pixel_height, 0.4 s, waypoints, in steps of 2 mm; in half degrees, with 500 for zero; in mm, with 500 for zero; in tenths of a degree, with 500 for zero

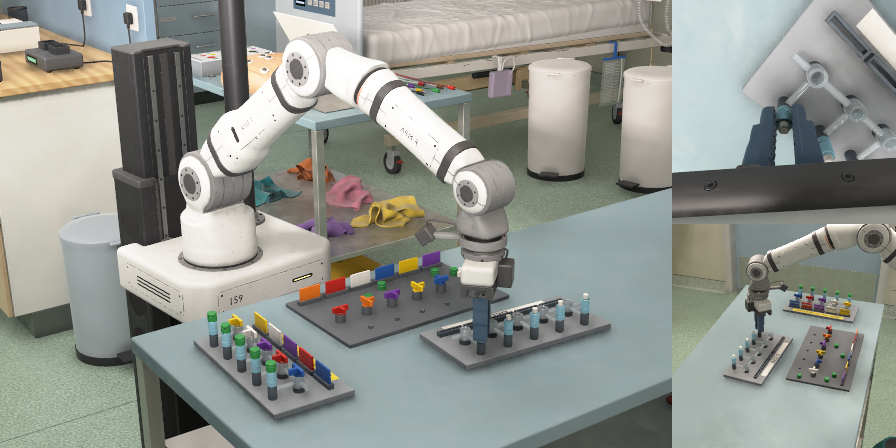R 198 691 1446, 0 100 0, 28 0 96, 13. Base. Camera 1604, -1 34 94, 100 3 0

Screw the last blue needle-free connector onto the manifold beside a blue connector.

R480327458500508500487 B500500500
